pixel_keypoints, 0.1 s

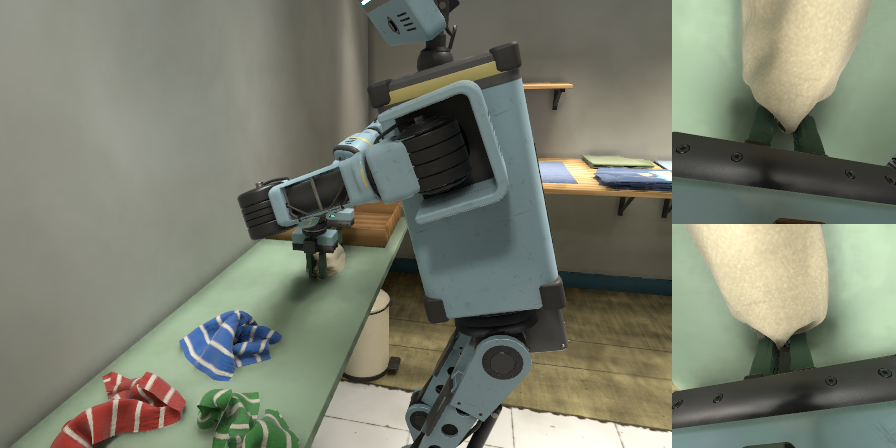R -3 73 1446, 1 96 27, -96 -6 28, 12. L -50 132 1277, 5 93 36, 96 7 -29, 20. Base. Camera 548, -3 -95 -32

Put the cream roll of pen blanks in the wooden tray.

R497477501502535502495534500 L478511500486573501474572499 B500500500
